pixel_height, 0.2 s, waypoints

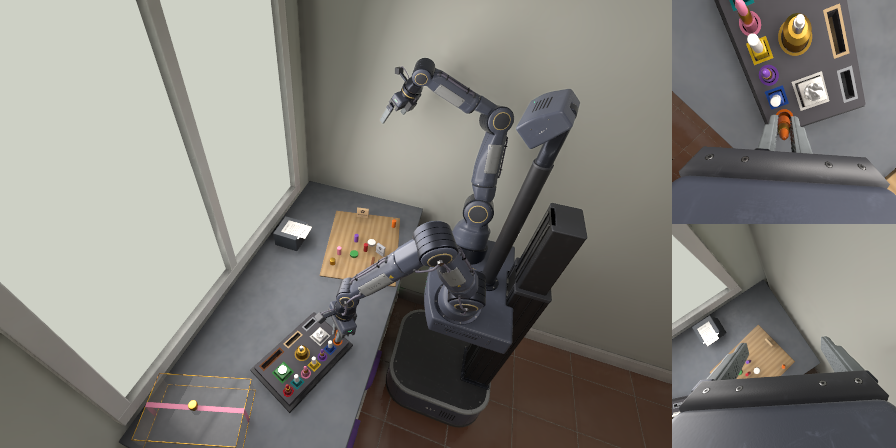R 228 657 1289, -30 88 36, 77 0 64, 105. L 9 1093 595, -15 99 -7, -40 0 92, 17. Base. Camera 1169, 0 70 72, 100 0 0

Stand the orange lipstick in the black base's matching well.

R393114512 L336334073500500500483 B500500500
